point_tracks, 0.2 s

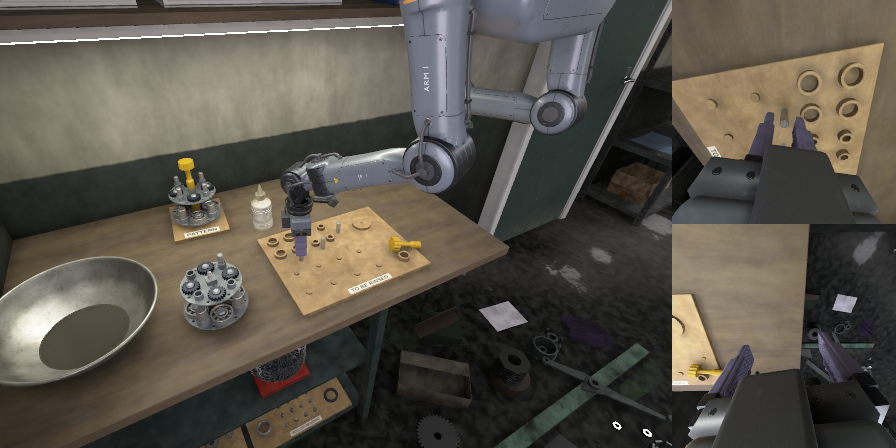R 339 -228 1199, -4 80 60, 77 -35 53, 94. L -96 62 979, -3 80 59, -17 -59 79, 29. Base. Camera 1519, 4 -80 -60
0: (445.2, 119.1, 1.127)
1: (426.2, 158.8, 1.168)
2: (447.6, 150.1, 1.229)
10: (298.5, 209.5, 0.908)
11: (298.8, 240.4, 0.998)
12: (300.5, 251.9, 0.960)
base: (0.000, 0.000, 0.000)

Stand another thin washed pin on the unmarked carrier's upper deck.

10: (298.6, 213.4, 0.915)
11: (298.8, 243.7, 1.006)
12: (300.5, 255.3, 0.967)
